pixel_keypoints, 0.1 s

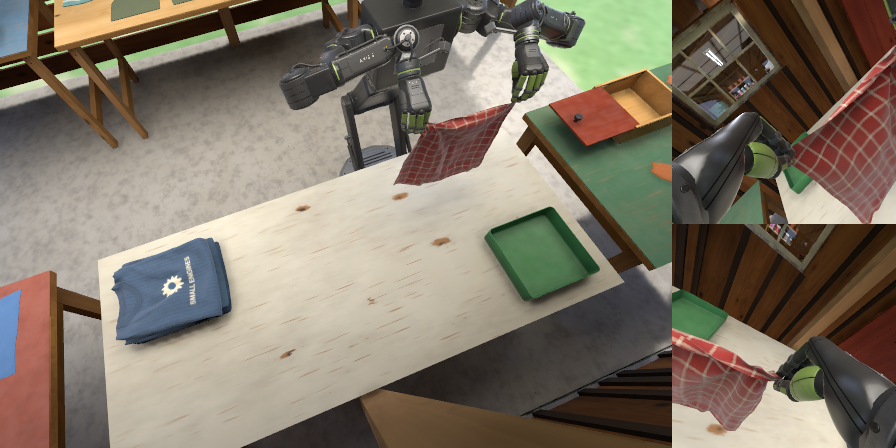R 234 -271 941, 13 60 79, 18 77 -61, 0, tips 15 39 125, 20 52 126, 4 48 126, -13 47 122, -28 49 109. L 528 -370 977, 5 77 64, -1 -64 77, 0, tips 15 -41 124, 22 -48 125, 4 -48 126, -12 -47 122, -27 -49 110. Base. Camera 1138, -4 -43 -90

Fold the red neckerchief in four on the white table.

R586301496580353501581360502t502519493i500487495m501494497r500500500l500501500 L691244502676309501679312501t502485494i498509496m500505498r500500500l500500500
